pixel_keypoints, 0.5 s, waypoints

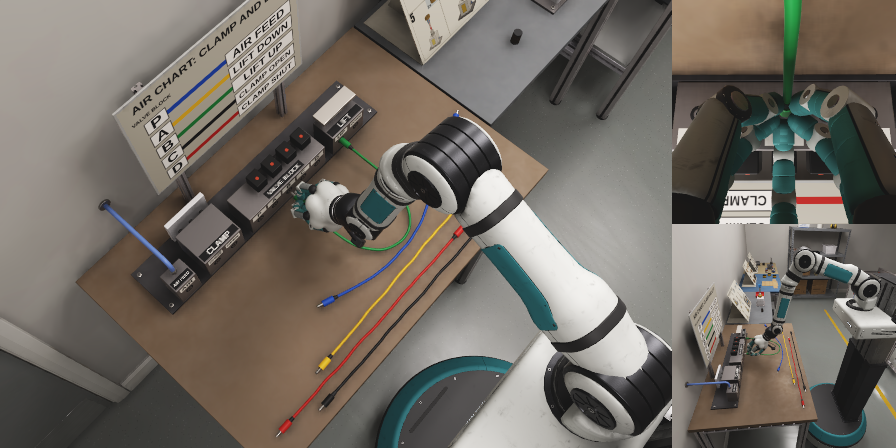R -66 -49 1485, -51 -14 85, -83 -17 -53, 8, tips 0 -13 147, 16 -1 147, 7 9 145, -7 9 145, -11 -4 145. Base. Camera 2264, 0 -38 -93

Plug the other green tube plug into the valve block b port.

R494470502470462500462460503t500503498i494498497m499499499r501498499l501501499 B500500500
